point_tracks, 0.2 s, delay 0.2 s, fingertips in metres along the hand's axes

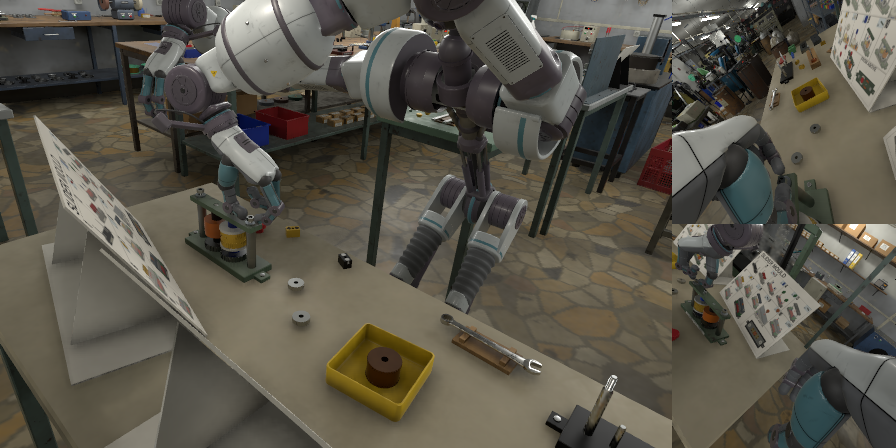R -416 -284 1143, -6 88 47, -37 41 -83, 44, tips 21 26 153, 30 90 155, 6 90 154. L -156 -6 846, -6 88 47, -93 -23 30, 5, tips 25 -40 133, 27 -77 135, 8 -55 92. Base. Camera 514, 7 -88 -47
0: (163.3, 58.9, 1.086)
1: (177.2, 106.7, 1.169)
2: (159.8, 112.0, 1.116)
3 thumb: (0.021, 0.026, 0.153)
4 index: (0.030, 0.090, 0.155)
5 middle: (0.006, 0.090, 0.154)
10: (249.2, 158.2, 0.789)
11: (244.9, 218.0, 0.850)
12: (256.8, 221.0, 0.842)
13 thumb: (0.025, -0.040, 0.133)
14 index: (0.027, -0.077, 0.135)
15 middle: (0.008, -0.055, 0.092)
base: (0.000, 0.000, 0.000)

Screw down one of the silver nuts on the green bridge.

0: (163.4, 59.0, 1.088)
1: (177.2, 106.7, 1.171)
2: (159.9, 112.0, 1.117)
10: (249.2, 157.4, 0.791)
11: (246.1, 217.5, 0.850)
12: (255.5, 220.0, 0.844)
13 thumb: (0.024, -0.045, 0.133)
14 index: (0.027, -0.072, 0.135)
